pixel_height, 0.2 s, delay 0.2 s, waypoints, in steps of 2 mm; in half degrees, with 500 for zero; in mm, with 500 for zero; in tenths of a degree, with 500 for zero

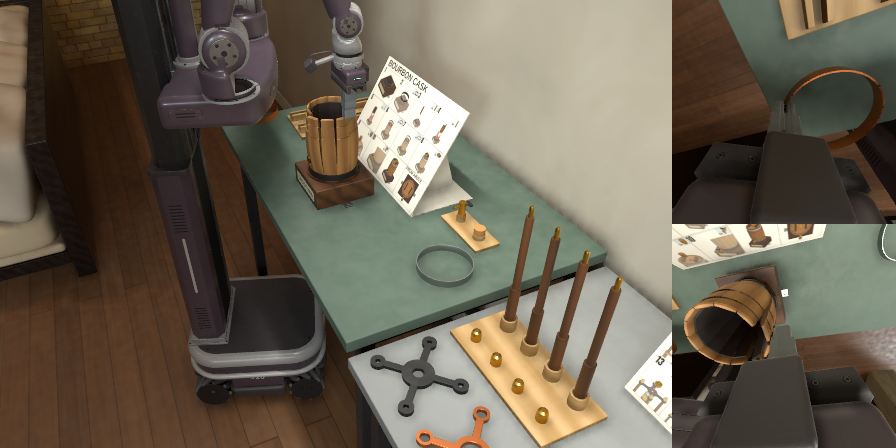R 8 627 1275, -1 100 4, 39 4 -92, 0. L -283 827 1808, 0 100 0, -11 0 -99, 3. Base. Camera 1684, -2 60 80, 100 4 0

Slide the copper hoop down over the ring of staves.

R348112528501501500500 L270067480499491500497 B500500500
